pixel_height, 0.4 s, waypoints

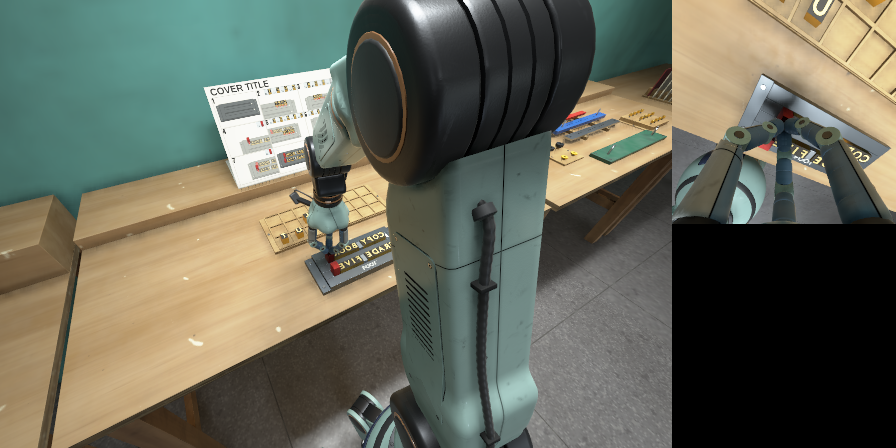R -17 509 451, -1 100 1, 88 0 47, 1, tips 0 -9 147, 8 4 147, -7 5 147. Base. Camera 577, 0 69 72, 100 0 0

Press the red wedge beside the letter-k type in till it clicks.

R328249057500500500499t500501500i500500500m501500500 B500500500
